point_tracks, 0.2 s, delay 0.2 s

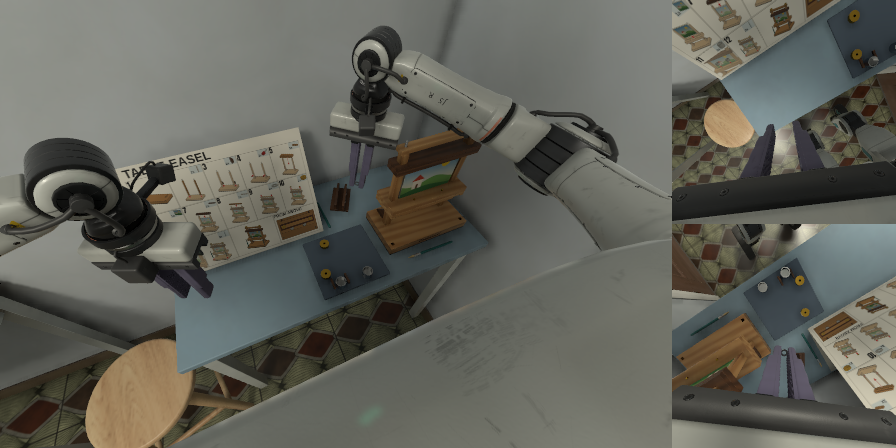R 50 -101 590, -4 59 81, -96 -26 14, 10. L -248 115 448, 0 61 79, 100 0 0, 30. Base. Head -23 53. Camera 1352, 0 -61 -80
0: (363.6, 134.4, 0.493)
1: (363.0, 180.9, 0.588)
2: (350.3, 177.8, 0.593)
10: (155.8, 253.2, 0.352)
11: (208.2, 288.2, 0.448)
12: (179.6, 288.3, 0.447)
base: (0.000, 0.000, 0.000)
head: (-0.400, 0.919)

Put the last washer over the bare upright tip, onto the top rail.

0: (397.1, 85.3, 0.433)
1: (386.3, 145.4, 0.529)
2: (373.1, 143.1, 0.529)
10: (155.8, 253.3, 0.352)
11: (208.2, 288.2, 0.448)
12: (179.6, 288.3, 0.448)
